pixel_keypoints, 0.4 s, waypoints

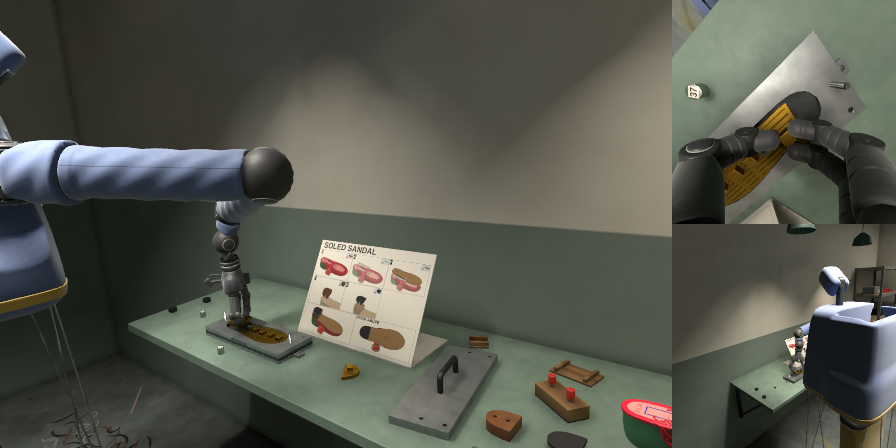R -298 300 1496, 11 94 31, -3 -31 95, 8, tips 0 -16 158, 15 14 160, -15 15 160. Base. Camera 620, -8 -98 -20

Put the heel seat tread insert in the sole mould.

R396593497404645504406640498t500514493i500485490m500485491 B500500500
